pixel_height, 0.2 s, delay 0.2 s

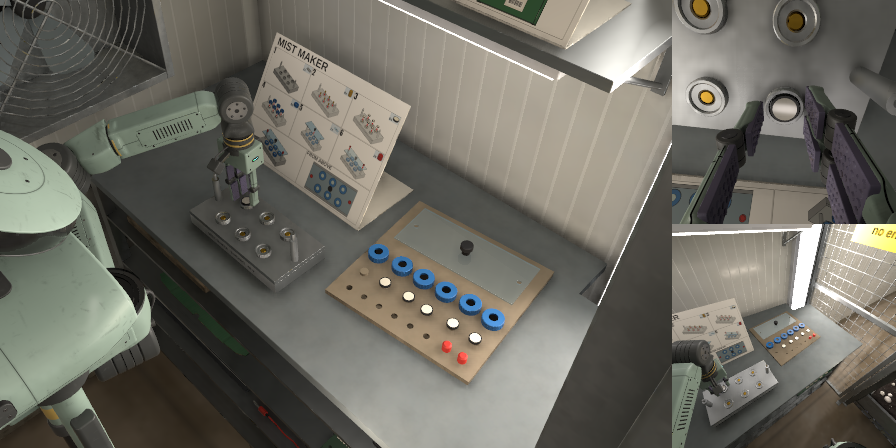R -200 1000 1082, 0 100 0, -78 0 62, 34. Camera 1074, 0 71 70, 100 0 0

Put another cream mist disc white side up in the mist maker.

R262187117
